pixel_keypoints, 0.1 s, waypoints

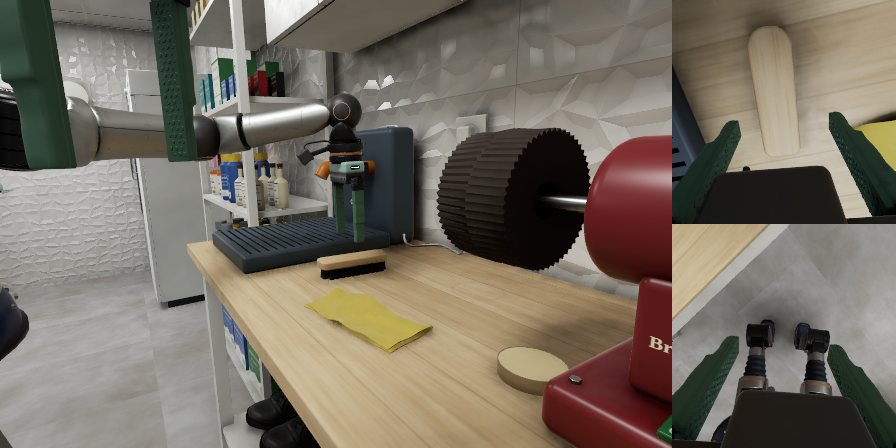R -118 -46 216, 4 98 19, -28 19 -94, 80. L 26 14 759, 5 98 20, 37 17 -91, 80. Camera 1100, -4 -98 -19

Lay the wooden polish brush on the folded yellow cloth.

R260088500 L510437527524532526502519521
